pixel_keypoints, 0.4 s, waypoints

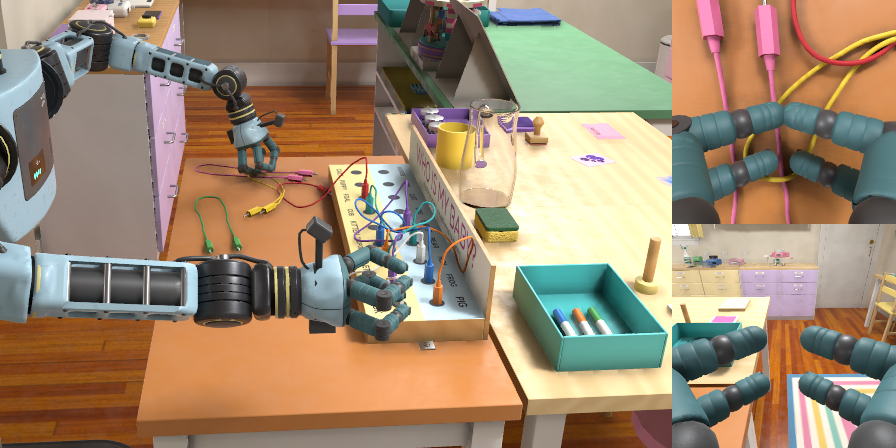R 91 75 959, 100 -2 9, 9 42 -90, 19, tips 19 -18 109, 19 18 109, -19 18 109, -19 -18 109. L -155 -107 1852, 33 89 30, -27 40 -87, 0, tips 19 6 109, 19 -7 109, -19 -12 108, -19 12 107. Base. Camera 696, 2 -91 -42

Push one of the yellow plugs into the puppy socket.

R475599500575585498581606502t500500500i500500500m500500500r500499500 L408358502425436500430429503t500506500i500494500m500497501r500503501 B500500500
